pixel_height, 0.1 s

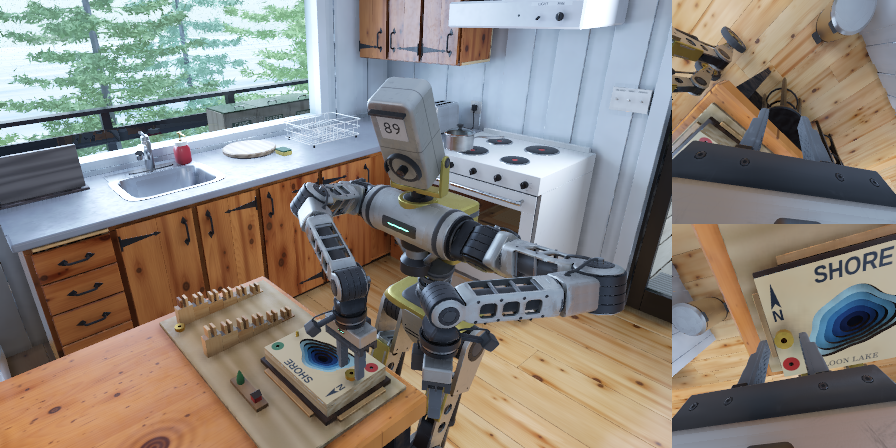R 11 706 797, 0 100 0, -64 0 77, 42. L 159 658 650, 0 100 0, -23 0 -97, 42. Base. Camera 802, -1 42 91, 100 3 0

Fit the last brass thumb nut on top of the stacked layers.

R350359116 L434399144 B500500500
